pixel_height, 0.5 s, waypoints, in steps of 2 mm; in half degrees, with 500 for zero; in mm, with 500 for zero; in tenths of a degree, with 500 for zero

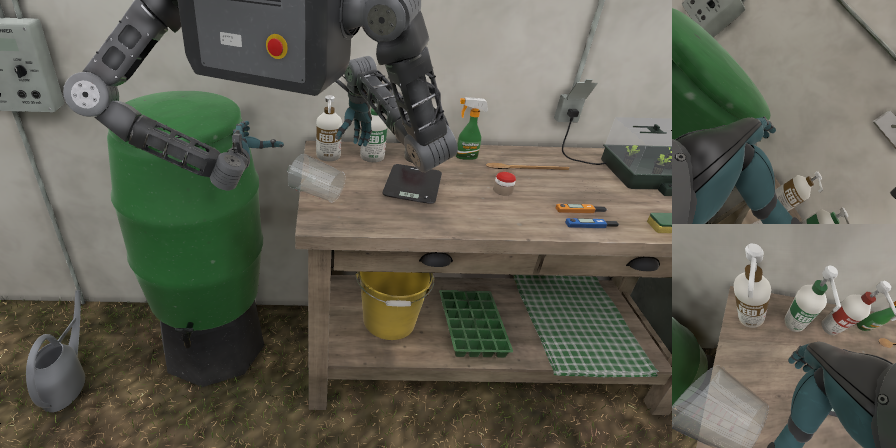R 55 659 1388, -30 88 -37, 44 47 76, 96, tips 15 -25 116, 21 118 116, 4 119 118, -13 120 114. L -179 602 1303, 74 2 67, 67 -1 -74, 96, tips 15 36 106, 21 -130 107, 4 -130 108, -13 -131 104. Base. Camera 1714, 2 57 82, 100 -3 0

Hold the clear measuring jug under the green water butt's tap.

R324145515501499499500t500500500i500500501m500500500r500500500 L266132556500500500500t501500500i500500500m500500500r500500500 B500500500
